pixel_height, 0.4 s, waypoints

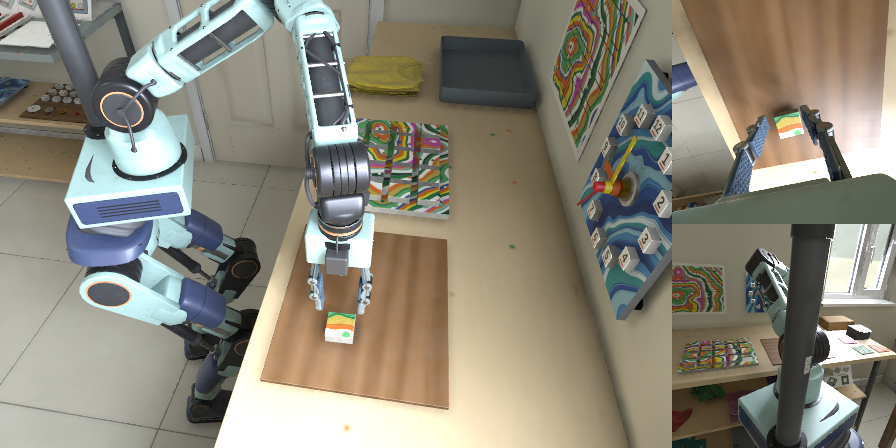R 4 648 471, 0 100 1, 99 0 -13, 58. Camera 712, 0 70 71, 100 1 0

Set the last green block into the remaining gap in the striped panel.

R339313058499500499500
